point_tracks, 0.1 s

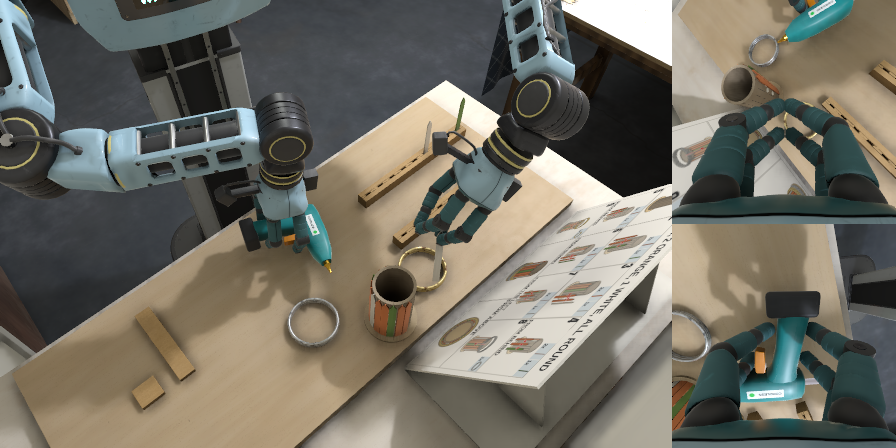R -90 8 851, -11 57 82, -35 -79 50, 30, tips 19 -17 131, 19 29 131, -19 26 131, -19 -38 131. L 136 7 762, -53 66 54, 3 -62 79, 0, tips 19 7 131, 19 -6 131, -19 -6 131, -19 9 131. Base. Camera 777, -3 -57 -82
0: (280.0, 179.6, 0.753)
1: (282.5, 241.0, 0.839)
2: (273.1, 215.7, 0.864)
3: (0.019, -0.017, 0.131)
4: (0.019, 0.029, 0.131)
5: (-0.019, 0.026, 0.131)
6: (-0.019, -0.038, 0.131)
10: (490.8, 166.6, 0.698)
11: (431.6, 223.5, 0.770)
12: (433.2, 232.4, 0.754)
13: (0.019, 0.007, 0.131)
14: (0.019, -0.006, 0.131)
15: (-0.019, -0.006, 0.131)
16: (-0.019, 0.009, 0.131)
base: (0.000, 0.000, 0.000)

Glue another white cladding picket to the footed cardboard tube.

0: (279.6, 179.4, 0.753)
1: (280.7, 236.9, 0.842)
2: (274.2, 219.4, 0.859)
3: (0.019, -0.012, 0.130)
4: (0.021, 0.022, 0.130)
5: (-0.017, 0.017, 0.129)
6: (-0.018, -0.032, 0.130)
10: (460.1, 177.9, 0.701)
11: (403.4, 233.2, 0.773)
12: (404.4, 242.2, 0.757)
13: (0.019, 0.004, 0.130)
14: (0.019, -0.003, 0.129)
15: (-0.019, -0.002, 0.130)
16: (-0.019, 0.005, 0.129)
